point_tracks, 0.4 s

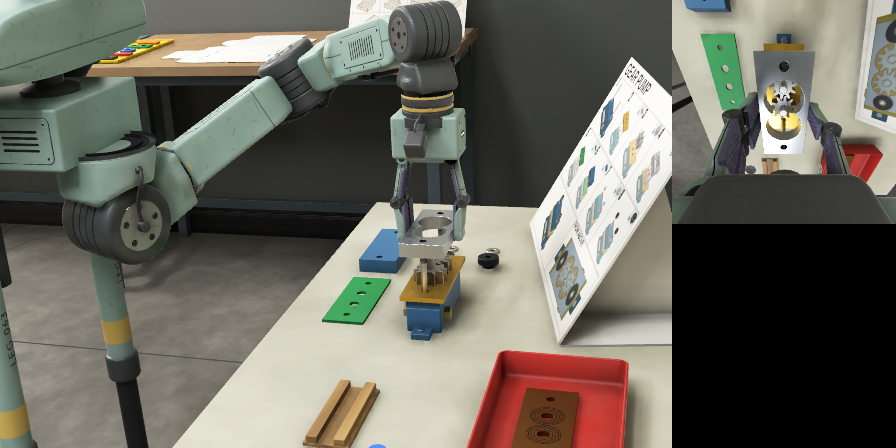R 123 1 1236, 7 94 33, 95 4 -31, 56. Base. Camera 1406, -7 -94 -34
0: (427.7, 132.8, 1.196)
1: (402.4, 222.7, 1.247)
2: (460.4, 225.1, 1.224)
base: (0.000, 0.000, 0.000)

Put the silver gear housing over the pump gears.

0: (427.9, 139.5, 1.199)
1: (406.4, 229.2, 1.248)
2: (456.8, 231.3, 1.228)
